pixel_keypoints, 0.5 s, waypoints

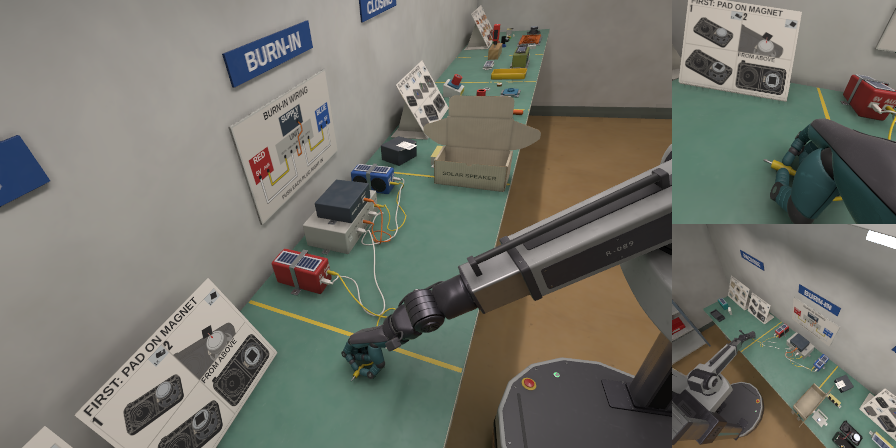R 52 344 849, -16 97 21, -79 -25 56, 0, tips 18 37 104, 19 56 103, 7 32 71, -8 29 65, -17 31 57. Base. Camera 785, -15 -80 -58

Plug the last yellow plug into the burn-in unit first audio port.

R549616534533679553528666564t500507495i501494496m500501499r500500499l501500500
